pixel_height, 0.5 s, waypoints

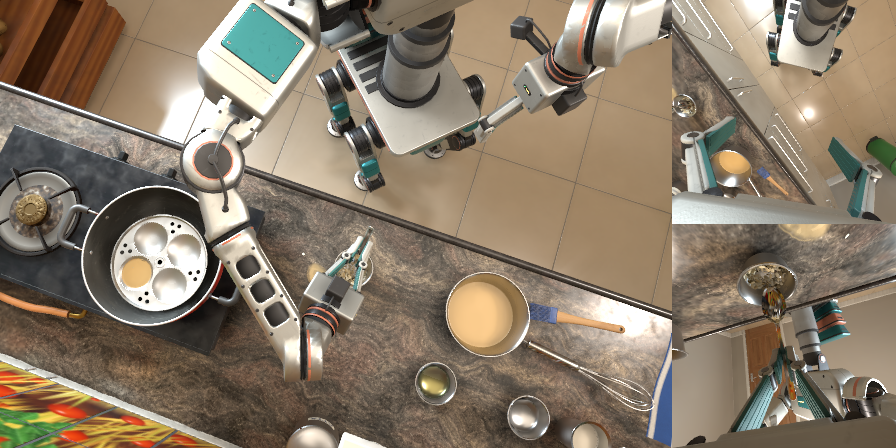R 43 931 134, 40 53 75, -88 0 47, 8. L 314 778 341, 0 100 0, 90 0 43, 144. Camera 1068, -1 98 19, 100 1 0

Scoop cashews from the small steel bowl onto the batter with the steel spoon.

R362246137500500500499 L517118290
